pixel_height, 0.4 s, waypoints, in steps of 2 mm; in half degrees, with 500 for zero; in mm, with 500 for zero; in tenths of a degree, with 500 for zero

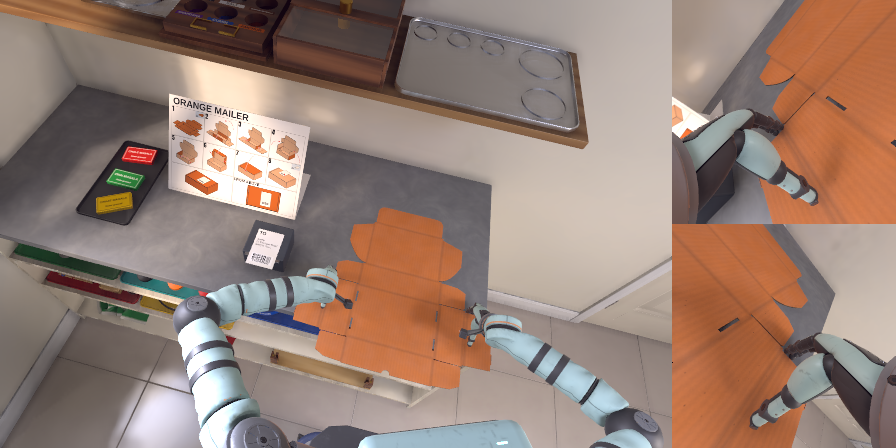R 475 1089 378, -3 99 -12, 22 12 97, 81, tips 13 -10 103, 18 90 104, 4 90 105. L 74 1090 473, -3 99 -11, -23 -12 -97, 81, tips 13 10 103, 18 -90 104, 4 -91 105. Base. Camera 1967, 8 84 54, 100 -9 0

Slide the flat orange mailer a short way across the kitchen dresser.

R470329438498500500500t500500500i500499500m500496501 L327292438498500500500i500501500m500504501 B500500500
